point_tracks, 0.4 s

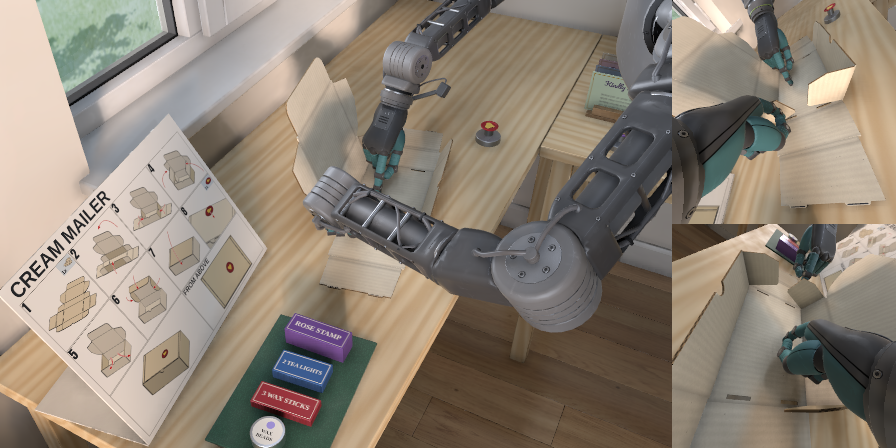R 107 -104 1419, 9 71 70, -57 61 -55, 0, tips 32 78 95, 29 110 122, 5 40 64, -10 37 59. L 18 38 1226, 2 74 67, 0 67 -75, 0, tips 32 -78 94, 28 -109 122, 6 -40 64, -10 -38 59. Base. Camera 873, -2 -75 -66
0: (385.4, 123.7, 1.335)
1: (390.1, 168.8, 1.424)
2: (384.9, 174.4, 1.413)
3: (0.032, 0.078, 0.095)
4: (0.029, 0.110, 0.122)
5: (0.005, 0.040, 0.064)
6: (-0.010, 0.037, 0.059)
10: (344.4, 191.8, 1.146)
11: (345.4, 248.8, 1.218)
12: (345.3, 240.9, 1.233)
13: (0.032, -0.078, 0.094)
14: (0.028, -0.109, 0.122)
15: (0.006, -0.040, 0.064)
16: (-0.010, -0.038, 0.059)
base: (0.000, 0.000, 0.000)

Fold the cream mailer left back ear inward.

0: (386.2, 128.5, 1.342)
1: (392.3, 171.0, 1.434)
2: (387.1, 176.9, 1.424)
4: (0.026, 0.098, 0.125)
10: (354.3, 178.2, 1.183)
11: (355.8, 233.9, 1.256)
12: (353.0, 226.7, 1.271)
13: (0.033, -0.078, 0.094)
14: (0.029, -0.110, 0.121)
